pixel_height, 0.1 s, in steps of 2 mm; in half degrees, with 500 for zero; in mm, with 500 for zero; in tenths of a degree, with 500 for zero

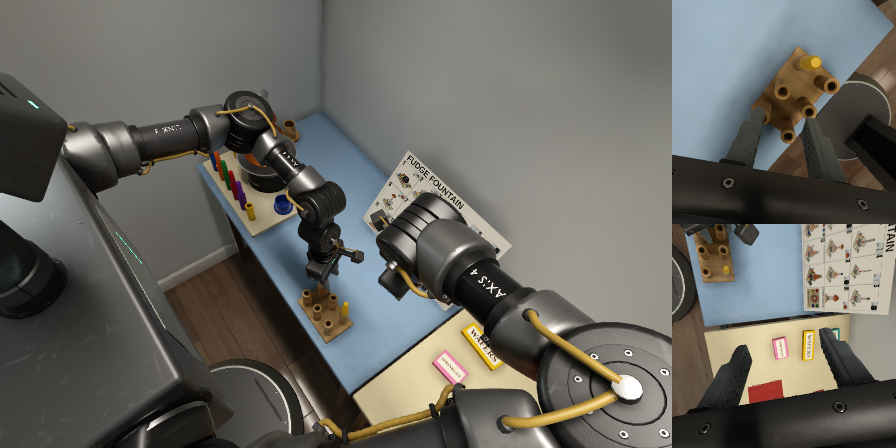R 162 641 315, 17 94 31, 66 -34 67, 68. L 23 923 435, 14 99 -8, -48 0 -87, 38. Base. Camera 1867, 3 83 55, 100 -4 0

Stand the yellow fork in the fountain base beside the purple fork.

R407272613 L340291467499510499500 B500500500
